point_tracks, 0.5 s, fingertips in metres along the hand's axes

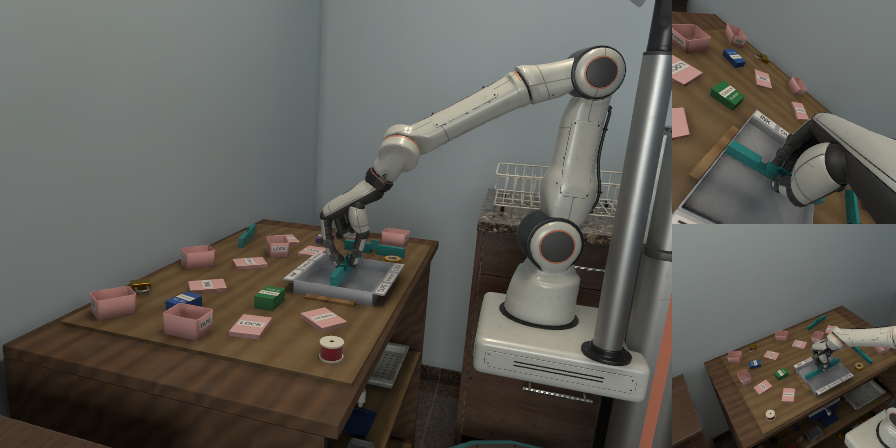R 24 83 1259, 6 96 27, -93 -5 36, 8, tips 21 50 177, 35 79 178, 10 81 178, -15 61 79, -32 59 72. Base. Camera 459, 4 -97 -25
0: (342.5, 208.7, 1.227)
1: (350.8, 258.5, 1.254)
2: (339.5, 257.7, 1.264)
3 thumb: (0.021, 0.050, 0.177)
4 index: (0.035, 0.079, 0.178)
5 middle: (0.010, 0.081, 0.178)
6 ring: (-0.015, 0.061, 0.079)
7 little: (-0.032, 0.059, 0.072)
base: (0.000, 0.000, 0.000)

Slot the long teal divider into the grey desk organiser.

0: (342.3, 211.7, 1.234)
1: (348.4, 261.6, 1.259)
2: (340.5, 261.0, 1.267)
3 thumb: (0.024, 0.070, 0.171)
4 index: (0.032, 0.068, 0.174)
5 middle: (0.009, 0.072, 0.174)
7 little: (-0.031, 0.059, 0.073)
